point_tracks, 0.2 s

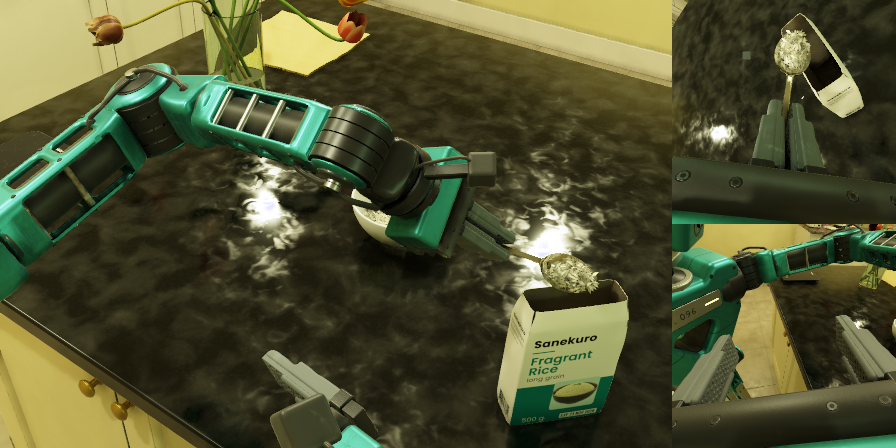R -72 132 505, -60 -27 76, 71 -61 34, 94. L 165 20 806, 72 42 54, -36 90 -22, 8. Camera 716, 0 -80 -60
0: (334.2, 533.1, 0.414)
1: (154.4, 491.7, 0.485)
2: (288.5, 367.8, 0.524)
10: (416.9, 190.3, 0.741)
11: (490.0, 254.5, 0.803)
12: (498.5, 230.1, 0.809)

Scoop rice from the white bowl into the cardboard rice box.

0: (334.0, 533.0, 0.414)
1: (154.3, 491.6, 0.485)
2: (288.4, 367.7, 0.524)
10: (419.9, 196.3, 0.731)
11: (493.4, 249.9, 0.801)
12: (500.7, 232.0, 0.802)
